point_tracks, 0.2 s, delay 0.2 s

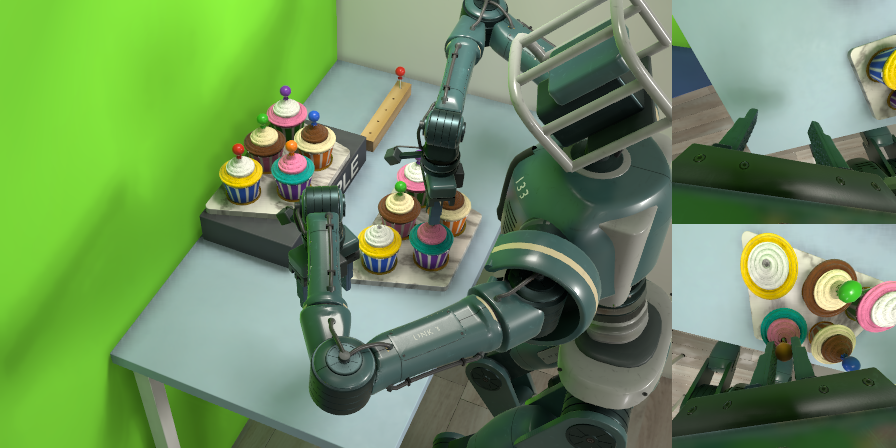R 183 -21 1743, -2 69 73, -8 -73 68, 21. L -18 118 1579, 2 70 71, 82 -41 39, 71. Base. Camera 1381, -2 -70 -72
0: (438.2, 165.2, 1.655)
1: (433.7, 219.6, 1.729)
2: (430.3, 204.0, 1.757)
10: (322.9, 244.0, 1.494)
11: (346.5, 280.4, 1.597)
12: (302.4, 304.0, 1.562)
base: (0.000, 0.000, 0.000)

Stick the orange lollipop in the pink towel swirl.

0: (437.6, 171.3, 1.666)
1: (433.0, 224.6, 1.740)
2: (429.8, 210.0, 1.767)
10: (323.0, 244.0, 1.494)
11: (346.6, 280.4, 1.597)
12: (302.4, 303.9, 1.562)
